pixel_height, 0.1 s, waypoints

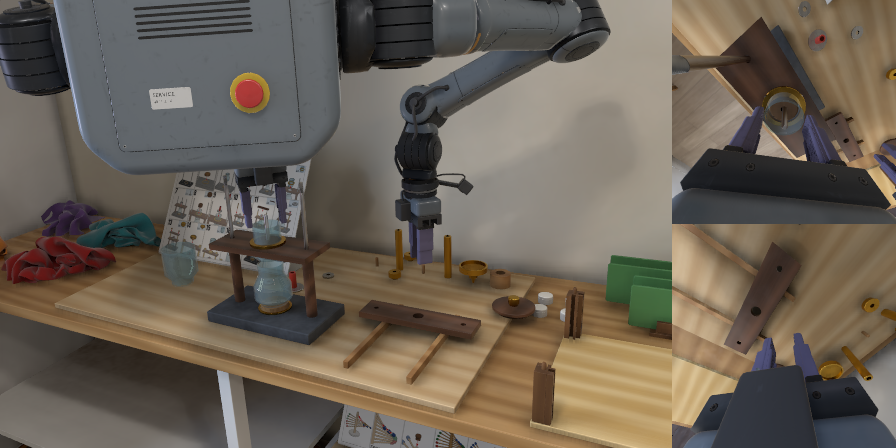R 137 469 1146, -1 100 -1, -25 1 97, 28. L -163 380 1164, 0 100 0, 96 0 26, 56. Base. Camera 611, -2 33 95, 100 7 0

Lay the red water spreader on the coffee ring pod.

R408253138500500501506 L261207253500499501500 B500499500
